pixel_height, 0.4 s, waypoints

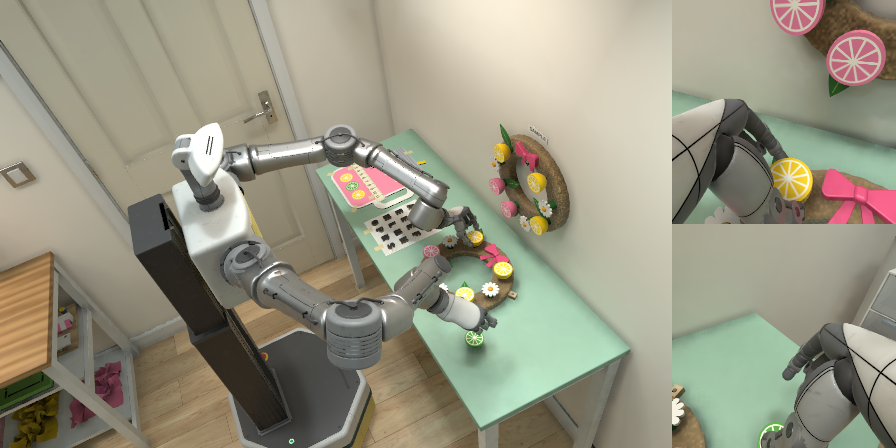R 119 1180 767, 27 90 33, 78 0 -62, 41, tips 12 11 134, 17 90 135, 7 47 80, -11 43 71. L 170 1238 1104, 42 88 -21, -43 -1 -91, 30, tips 13 -17 134, 16 -78 135, 7 -48 68, -12 -47 60. Base. Camera 1301, -15 70 70, 98 21 0

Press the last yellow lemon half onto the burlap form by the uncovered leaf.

R477317120500500500499t500500500i500500500m500500500r500501500 L473235060500500500502t500501500i500499500m500500500r500500500 B500500500
